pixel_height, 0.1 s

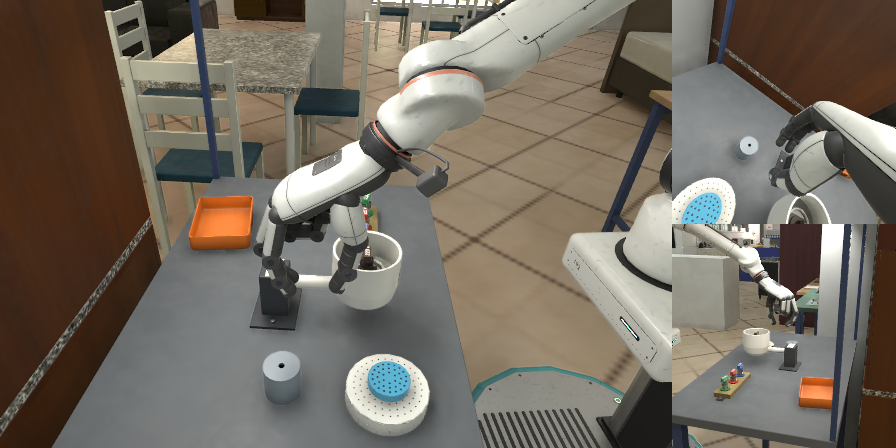R -20 403 479, -1 100 0, -100 -1 5, 41, tips 22 35 177, 34 98 178, 8 98 178, -14 57 94, -30 55 85. Base. Camera 563, 1 55 84, 100 -3 0

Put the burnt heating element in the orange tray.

R337253172500500499483t500510500i500490500m500490500r500500500l500500500 B500500500
